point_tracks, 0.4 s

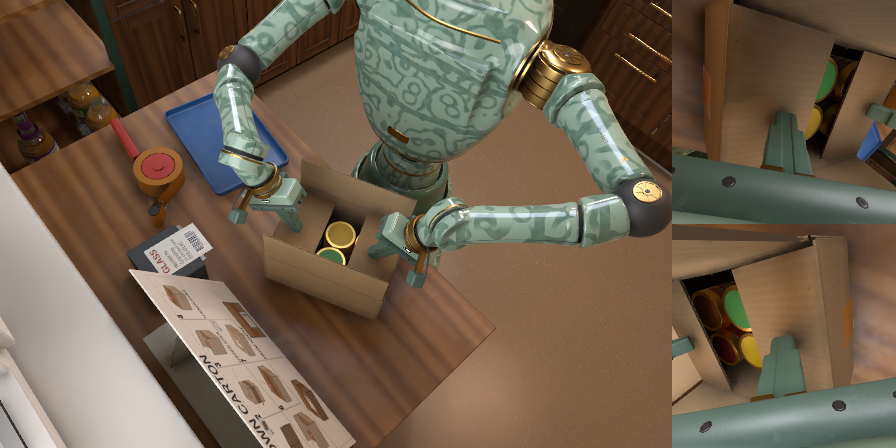R -82 3 1076, 38 61 70, -86 -5 52, 0. L 78 55 1054, -56 26 79, -76 -55 -35, 0. Base. Camera 1054, 9 -51 -86
0: (266.8, 185.5, 0.993)
1: (298.8, 224.6, 1.071)
2: (290.8, 224.1, 1.081)
10: (415.1, 236.3, 0.960)
11: (370.7, 248.0, 1.051)
12: (378.0, 253.3, 1.058)
base: (0.000, 0.000, 0.000)

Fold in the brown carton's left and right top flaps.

0: (255.4, 152.3, 0.942)
1: (285.6, 195.9, 1.025)
2: (277.0, 195.1, 1.035)
10: (419.2, 218.1, 0.907)
11: (368.0, 230.8, 0.999)
12: (397.5, 249.0, 1.015)
